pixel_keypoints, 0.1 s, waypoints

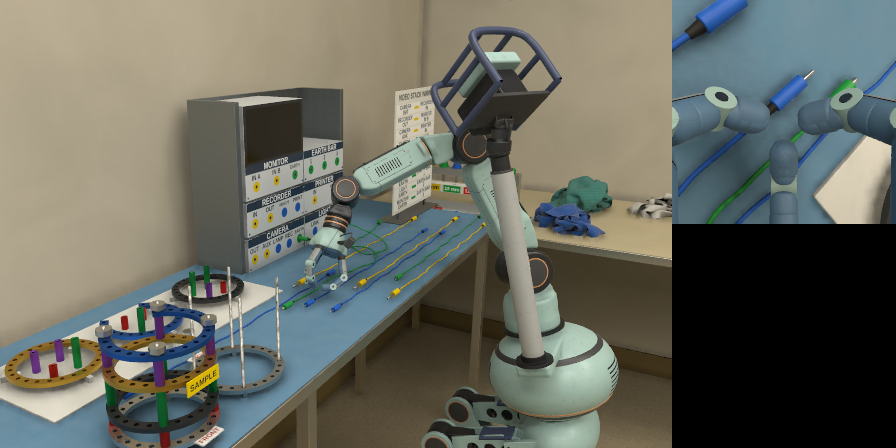R -49 154 1512, -29 92 -26, -95 -30 0, 20, tips 0 -18 133, 15 9 132, -16 9 132. Base. Camera 606, 0 -96 -28

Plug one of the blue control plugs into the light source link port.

R493525500488597500470589500t500500500i501500500m500500500 B500499500
